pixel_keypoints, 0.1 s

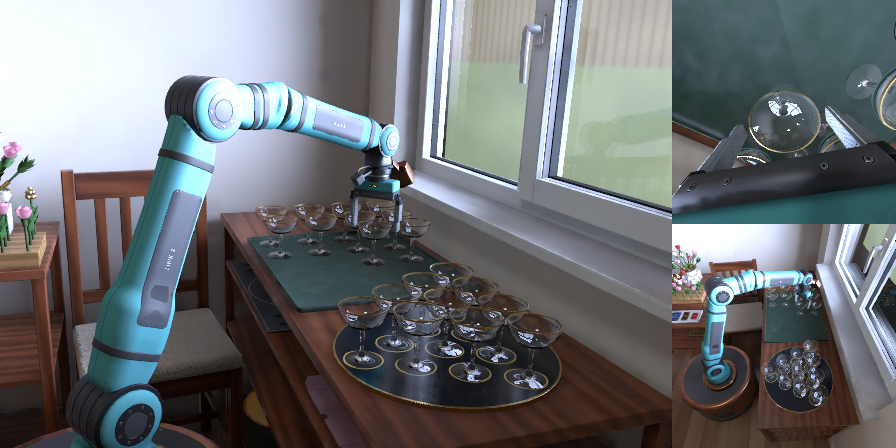R 103 0 1704, -3 97 25, -90 -14 42, 110. Base. Camera 1295, 3 -97 -25

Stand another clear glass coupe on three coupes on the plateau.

R540435501561507501516497501 B500500500
